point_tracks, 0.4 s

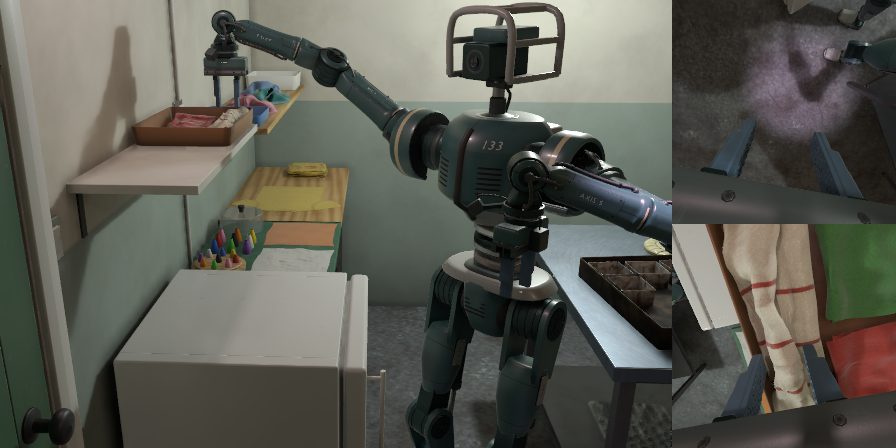R -294 -330 1784, -1 95 32, -100 -2 5, 38. L 322 109 1177, 0 95 32, 70 -23 67, 56. Base. Camera 773, 0 -95 -32
0: (224.7, 56.0, 1.746)
1: (237.5, 101.7, 1.783)
2: (216.1, 101.4, 1.785)
10: (521.0, 220.5, 1.139)
11: (525.6, 277.9, 1.203)
12: (503.6, 290.3, 1.152)
base: (0.000, 0.000, 0.000)

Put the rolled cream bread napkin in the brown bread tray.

0: (226.4, 48.6, 1.757)
1: (237.8, 94.9, 1.796)
2: (212.2, 92.5, 1.798)
10: (521.1, 220.5, 1.139)
11: (525.6, 278.0, 1.203)
12: (503.6, 290.3, 1.152)
